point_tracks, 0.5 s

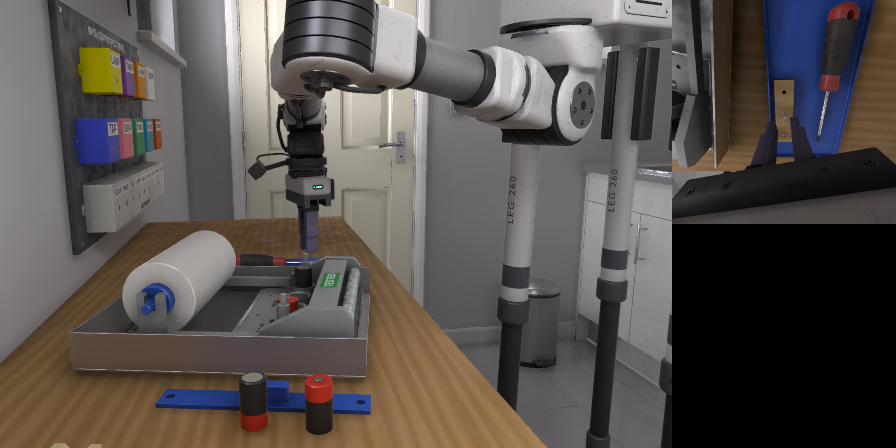R -47 35 969, 2 98 19, -36 -17 92, 19. Base. Camera 278, -1 -98 -19
0: (305.8, 174.7, 0.946)
1: (311.5, 245.3, 0.951)
2: (304.5, 240.8, 0.987)
base: (0.000, 0.000, 0.000)

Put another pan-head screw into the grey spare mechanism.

0: (306.6, 176.0, 0.946)
1: (312.1, 246.6, 0.951)
2: (305.1, 242.0, 0.987)
